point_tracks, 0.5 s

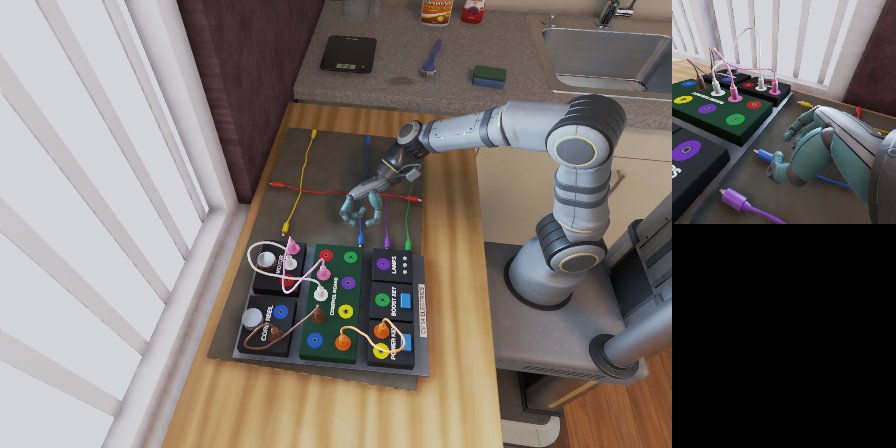R 54 6 859, -3 97 23, -100 -4 4, 10, tips 14 23 91, 14 56 92, 5 37 62. Base. Camera 1623, -1 -61 -79
0: (362.6, 170.3, 0.831)
1: (366.8, 226.0, 0.858)
2: (352.8, 225.4, 0.859)
3: (0.014, 0.023, 0.091)
4: (0.014, 0.056, 0.092)
5: (0.005, 0.037, 0.062)
base: (0.000, 0.000, 0.000)

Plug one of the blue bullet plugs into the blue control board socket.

0: (363.0, 175.3, 0.837)
1: (366.7, 230.4, 0.864)
2: (353.0, 229.7, 0.866)
3: (0.015, 0.024, 0.091)
5: (0.005, 0.036, 0.063)
